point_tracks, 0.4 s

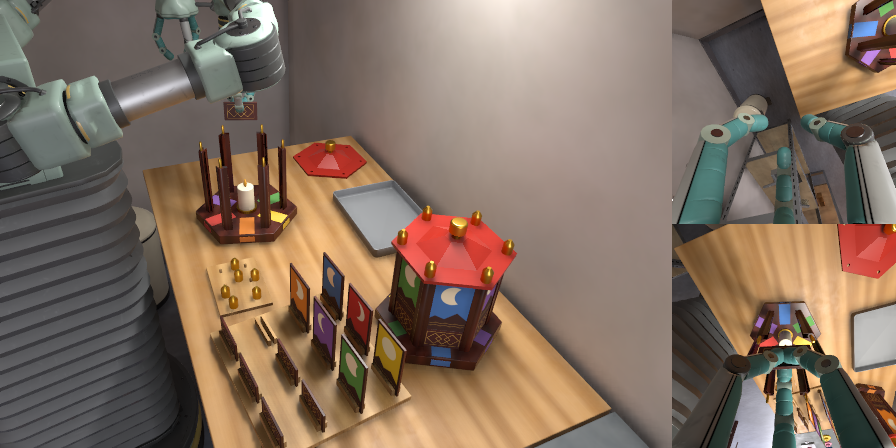R -208 -258 1115, -3 83 56, 91 25 -32, 0, tips 0 -7 146, 6 2 145, -9 6 146. L -368 -408 1245, -4 80 60, 55 52 -66, 43, tips 0 30 147, 25 -15 147, -25 -15 147. Base. Camera 713, 4 -80 -60
0: (234.4, 46.2, 1.048)
1: (234.6, 102.2, 1.118)
2: (242.6, 103.8, 1.112)
3: (0.000, -0.007, 0.146)
4: (0.006, 0.002, 0.145)
5: (-0.009, 0.006, 0.146)
10: (174.7, 0.2, 1.173)
11: (186.6, 57.1, 1.224)
12: (177.2, 49.2, 1.266)
13: (0.000, 0.030, 0.147)
14: (0.025, -0.015, 0.147)
15: (-0.025, -0.015, 0.147)
base: (0.000, 0.000, 0.000)

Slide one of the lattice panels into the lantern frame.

0: (235.1, 51.8, 1.056)
1: (234.5, 106.8, 1.127)
2: (244.1, 108.8, 1.120)
3: (0.000, 0.006, 0.138)
4: (-0.011, -0.007, 0.133)
5: (0.009, -0.005, 0.133)
10: (174.9, 0.3, 1.173)
11: (186.7, 57.3, 1.223)
12: (177.3, 49.3, 1.265)
14: (0.026, -0.015, 0.147)
15: (-0.026, -0.015, 0.147)
